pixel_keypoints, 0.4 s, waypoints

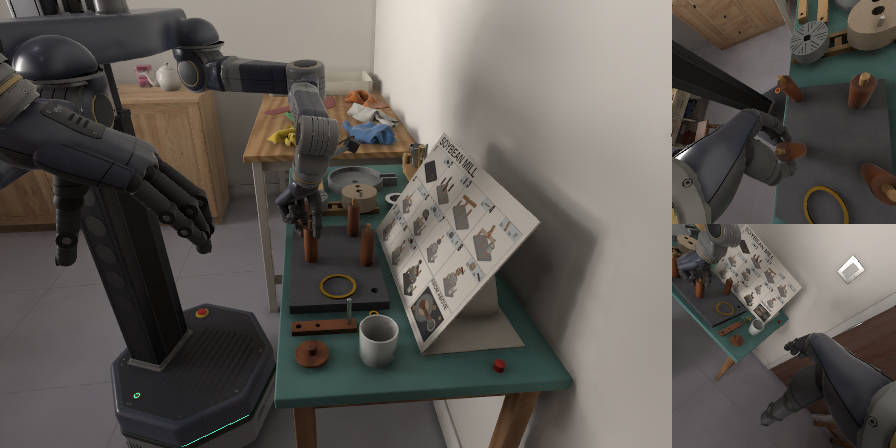R -190 17 379, 0 86 51, 94 -18 29, 96, tips 15 -12 123, 21 106 124, 4 106 125, -13 107 122, -28 104 102. L -56 16 870, 18 93 32, 63 14 -77, 28, tips 15 -26 124, 24 -68 125, 6 -69 125, -10 -43 56, -22 -41 51. Base. Camera 1301, -1 -86 -51

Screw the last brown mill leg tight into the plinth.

R262338499 L456437480485506515463513487t500501500i499498500m500500500r500500500l500500500 B500500500
